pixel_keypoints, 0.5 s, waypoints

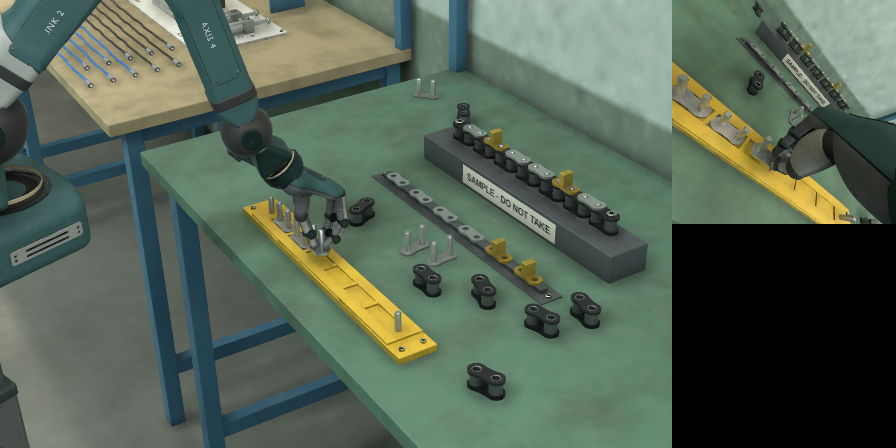R -24 24 1747, 4 91 41, 91 -20 36, 1, tips 15 37 125, 21 54 126, 4 53 126. Base. Camera 950, -5 -86 -50

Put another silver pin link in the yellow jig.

R483425502480530503489527502t500506498i500498499m500497499 B500500500
